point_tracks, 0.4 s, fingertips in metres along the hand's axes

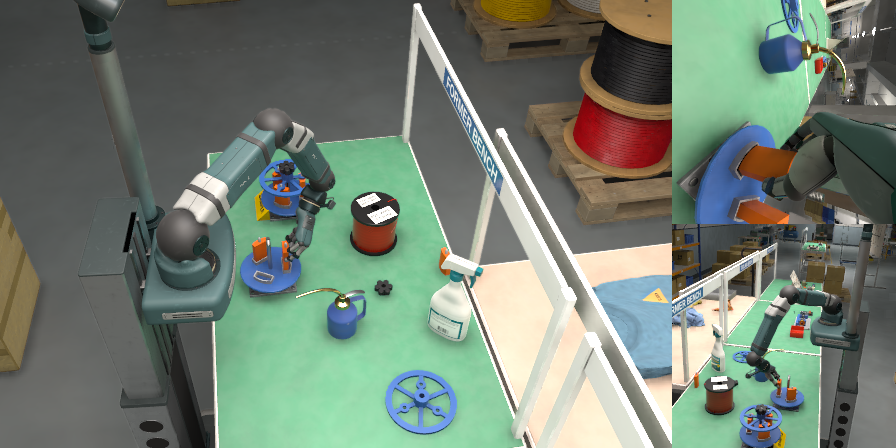R -144 79 1975, -63 58 52, 13 74 -66, 28, tips 16 17 124, 15 75 126, 6 44 63. Base. Camera 2420, 0 -72 -70
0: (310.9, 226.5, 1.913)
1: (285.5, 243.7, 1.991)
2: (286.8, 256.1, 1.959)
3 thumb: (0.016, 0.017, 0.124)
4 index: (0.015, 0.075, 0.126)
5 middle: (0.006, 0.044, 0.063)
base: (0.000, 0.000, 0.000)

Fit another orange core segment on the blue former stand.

0: (310.8, 229.6, 1.922)
1: (285.7, 248.6, 1.996)
2: (286.7, 257.2, 1.974)
3 thumb: (0.016, 0.021, 0.124)
4 index: (0.015, 0.071, 0.125)
5 middle: (0.006, 0.045, 0.063)
